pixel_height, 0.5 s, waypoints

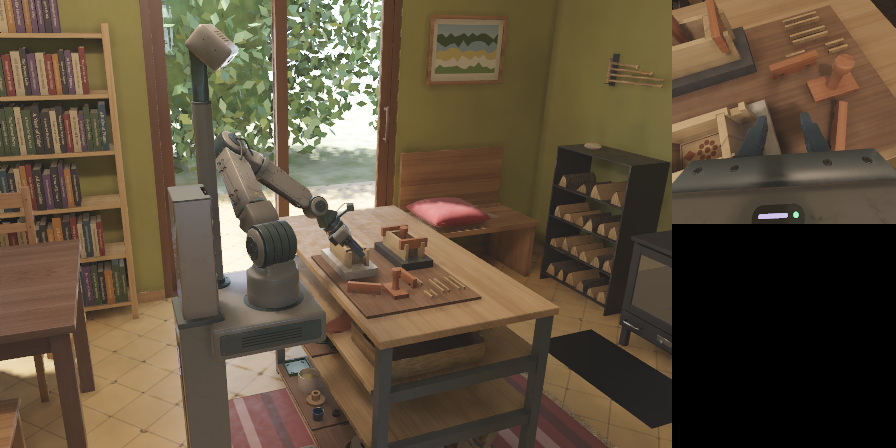R 92 739 1876, 68 72 9, 12 0 -99, 42. Base. Camera 863, 0 32 95, 100 -1 0

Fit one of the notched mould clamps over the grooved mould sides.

R363273080500532500500
